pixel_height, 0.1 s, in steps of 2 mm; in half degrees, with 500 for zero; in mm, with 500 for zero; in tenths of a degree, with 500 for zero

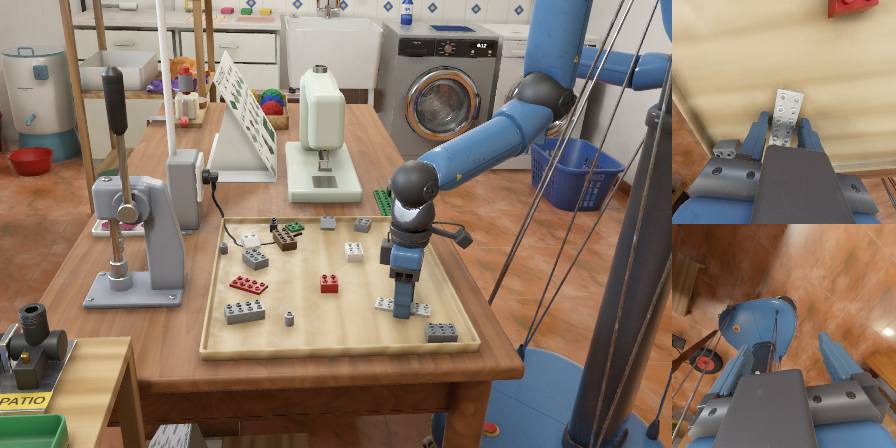R 527 472 1511, 0 100 0, 65 0 76, 94. L 139 575 891, 0 100 0, 22 0 97, 43. Base. Camera 1353, 2 43 90, 100 -4 0

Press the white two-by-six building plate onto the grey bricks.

R531142441 L403302389500500500476 B500500500
